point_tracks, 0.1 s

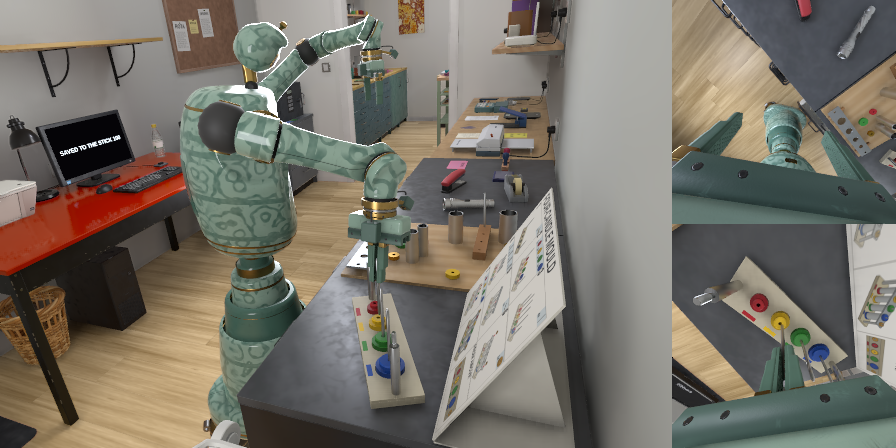R 80 99 877, -1 97 24, 86 13 -49, 5. L 125 -417 1497, 8 92 38, 24 35 -90, 110. Base. Camera 569, -8 -92 -38
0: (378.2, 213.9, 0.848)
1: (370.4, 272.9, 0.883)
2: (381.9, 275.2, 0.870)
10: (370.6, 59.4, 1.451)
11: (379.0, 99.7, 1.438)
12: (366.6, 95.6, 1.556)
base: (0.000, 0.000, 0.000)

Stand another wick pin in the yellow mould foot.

0: (377.3, 215.0, 0.850)
1: (370.7, 274.1, 0.883)
2: (380.0, 276.0, 0.873)
10: (370.6, 59.4, 1.451)
11: (379.0, 99.7, 1.438)
12: (366.7, 95.6, 1.556)
